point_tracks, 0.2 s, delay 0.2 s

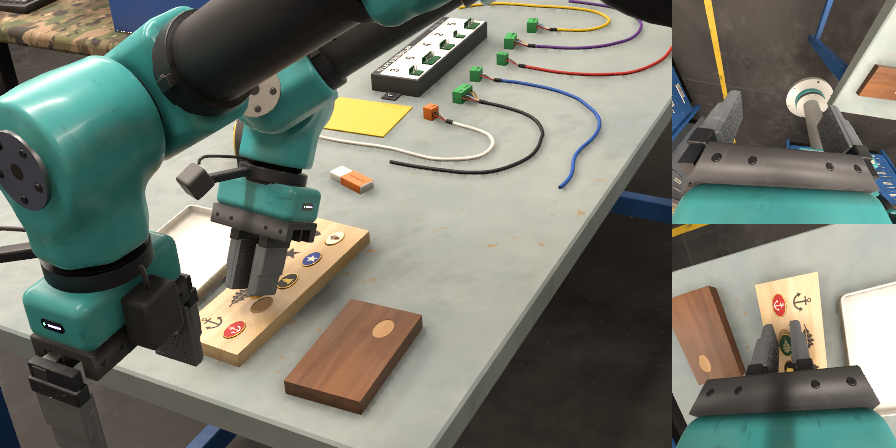R -85 57 1048, -20 98 10, -83 -22 50, 17. L -141 112 707, 9 85 52, 50 -49 72, 94. Camera 1452, -9 -85 -52
0: (274.0, 163.5, 1.036)
1: (266.0, 283.6, 1.038)
2: (236.9, 274.5, 1.057)
10: (92.8, 239.3, 0.645)
11: (179.9, 339.3, 0.748)
12: (73.2, 439.4, 0.666)

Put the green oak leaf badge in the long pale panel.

0: (275.4, 176.1, 1.039)
1: (266.3, 295.5, 1.042)
2: (239.7, 287.1, 1.059)
10: (92.9, 239.2, 0.645)
11: (180.0, 339.2, 0.748)
12: (73.3, 439.3, 0.667)
